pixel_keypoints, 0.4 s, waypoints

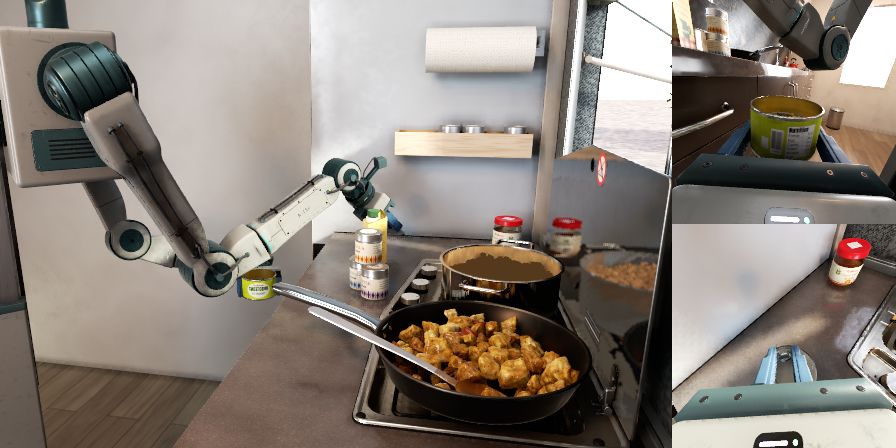R 141 1 1377, 62 54 57, 56 21 -80, 20. L -189 165 1378, 14 25 -96, -99 3 -13, 82. Camera 1336, 0 -97 -26

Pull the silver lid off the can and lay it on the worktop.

R558465519591510492594513502 L423573500404600500442597500
